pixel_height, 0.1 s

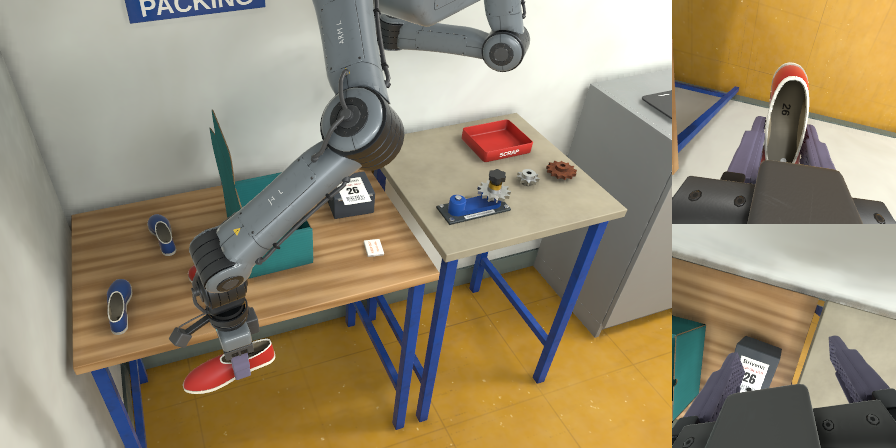R 50 794 1505, -14 98 10, 71 3 70, 94. L -176 889 649, 3 100 0, 40 -1 -92, 40. Base. Camera 1083, 0 65 76, 100 0 0

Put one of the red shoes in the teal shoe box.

R352089289500500500500 L253335193499470499495 B500500500
